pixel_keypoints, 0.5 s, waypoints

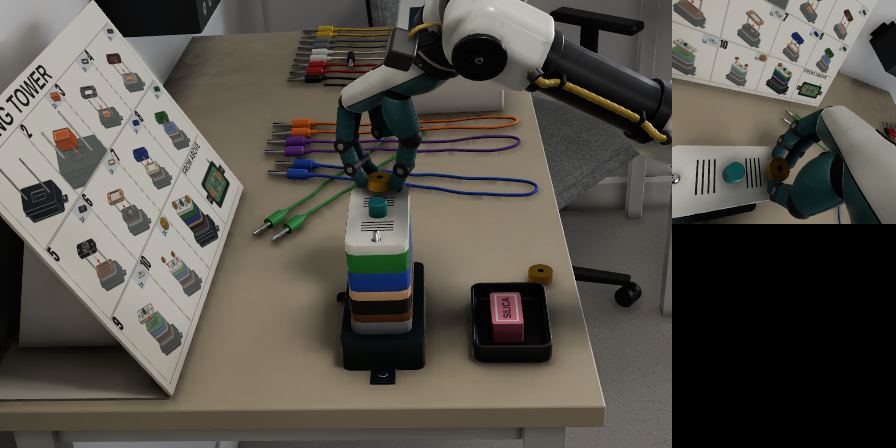R 46 -48 968, 7 87 48, -80 -23 55, 18, tips 15 31 123, 24 65 125, 6 64 124, -10 41 58, -21 40 53. Base. Camera 1441, -8 -87 -50

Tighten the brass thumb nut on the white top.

R534252499540433501543417499t502515496i499493498m500494498r500501499l500502498 B500500500
